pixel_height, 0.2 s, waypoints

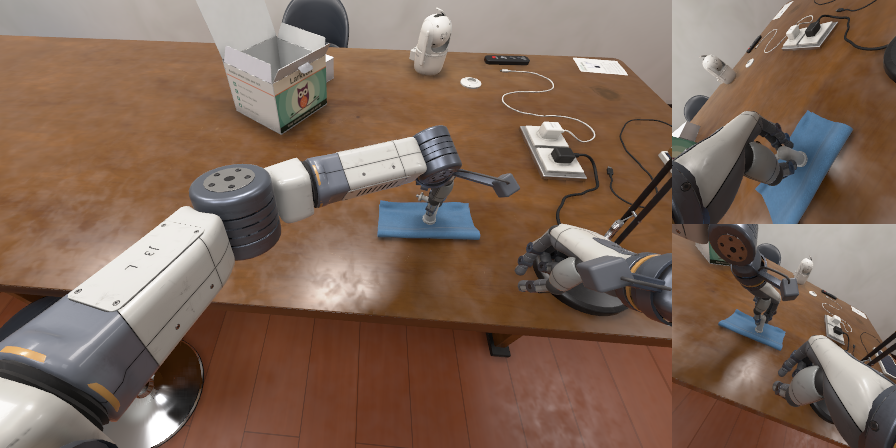R 272 395 211, -22 97 10, 14 -7 99, 1, tips 15 35 124, 16 58 125, 6 44 74, -10 40 66, -22 39 60. L 195 464 410, 0 100 0, -48 0 -88, 15, tips 16 -30 125, 24 -61 126, 6 -60 125, -10 -42 59, -22 -41 54. Camera 514, 0 79 61, 100 0 0

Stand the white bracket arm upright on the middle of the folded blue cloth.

R524275119t500500500i500500500m500500499r500500500l501501500 L432204048500500500485t501490497i499507498m500503499l500500500
